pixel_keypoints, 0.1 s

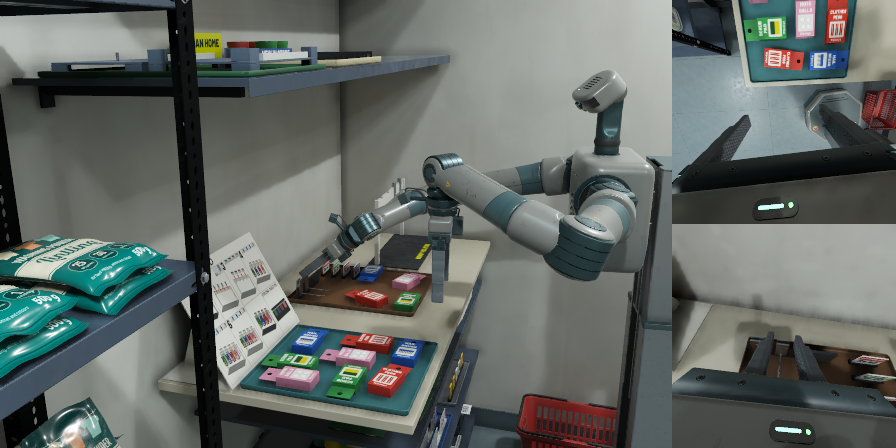R -94 152 2129, -72 55 42, 33 -25 91, 38. L 232 137 1467, 2 96 26, 24 -26 94, 128. Base. Camera 788, -2 -96 -26

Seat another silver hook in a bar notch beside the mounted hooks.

R496542501466576501472567501 L604513500 B500500500
